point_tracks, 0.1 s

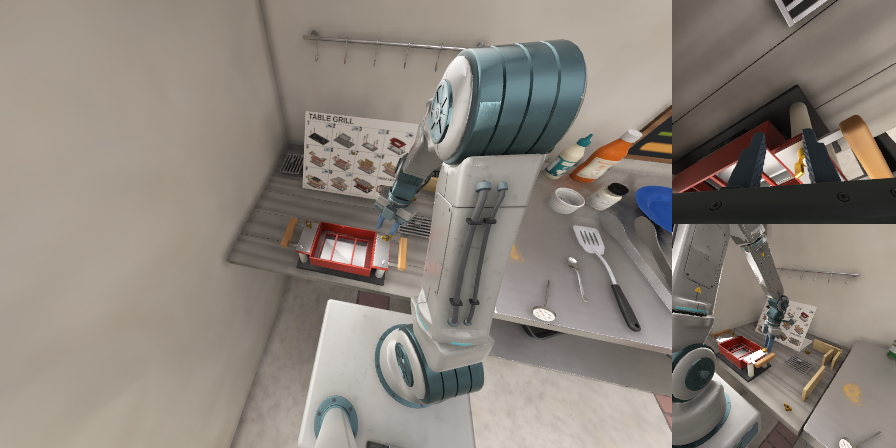R 160 17 722, -14 68 72, 74 55 -37, 35. Base. Camera 717, 0 -57 -82
0: (397.3, 200.1, 0.636)
1: (377.5, 223.4, 0.733)
2: (391.7, 233.1, 0.712)
base: (0.000, 0.000, 0.000)

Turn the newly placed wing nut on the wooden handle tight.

0: (398.9, 205.2, 0.625)
1: (378.6, 228.3, 0.722)
2: (393.3, 238.2, 0.701)
